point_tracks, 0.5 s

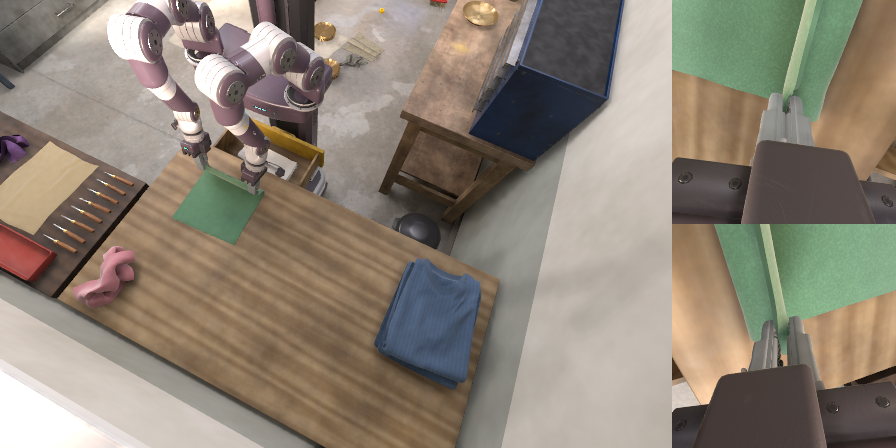R -499 -222 1138, -11 62 78, -37 70 -61, 11. L -305 -128 1120, -27 56 78, 36 -70 62, 5. Base. Camera 1884, 7 -36 -93
0: (193.7, 136.9, 1.045)
1: (204.4, 161.5, 1.148)
2: (199.0, 166.3, 1.129)
10: (254.3, 165.2, 1.026)
11: (254.1, 186.3, 1.128)
12: (250.6, 190.4, 1.112)
base: (0.000, 0.000, 0.000)

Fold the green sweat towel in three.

0: (191.6, 150.1, 1.068)
1: (198.8, 177.4, 1.155)
2: (194.0, 180.7, 1.134)
10: (253.7, 177.7, 1.052)
11: (249.2, 200.9, 1.138)
12: (246.0, 204.4, 1.120)
